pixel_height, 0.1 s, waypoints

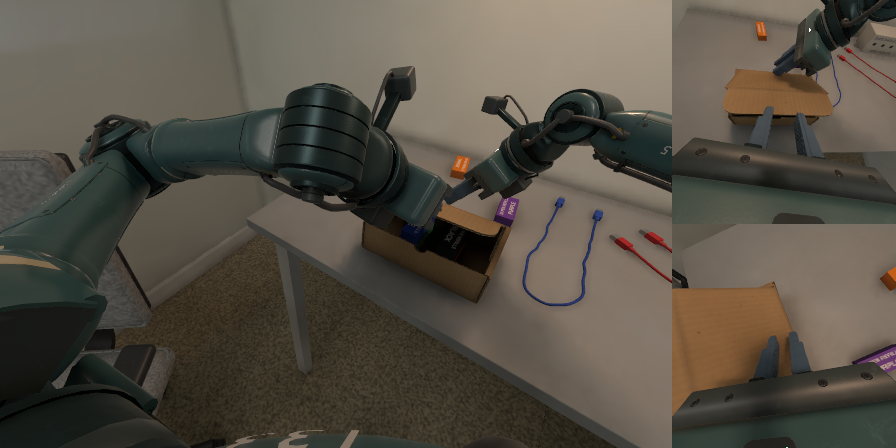R 213 311 441, -40 82 41, 72 0 70, 16. L 107 228 310, 56 64 53, 68 1 -73, 30. Base. Camera 414, 0 65 76, 100 0 0

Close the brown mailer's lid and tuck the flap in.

R453195099499500499501 L414211175505483494500 B499500500
